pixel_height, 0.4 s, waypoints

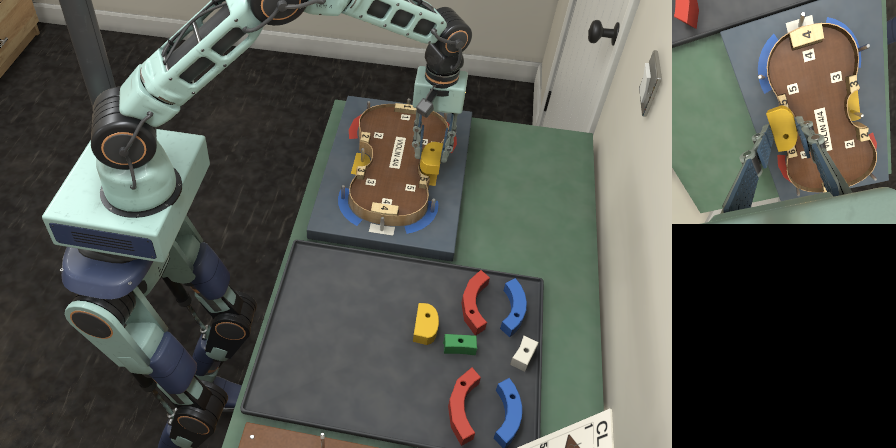R 198 1028 1118, 0 100 -1, -98 0 20, 40. Base. Camera 1150, 0 75 66, 100 0 0

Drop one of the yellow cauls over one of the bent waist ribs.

R431147113501500499490 B500500500
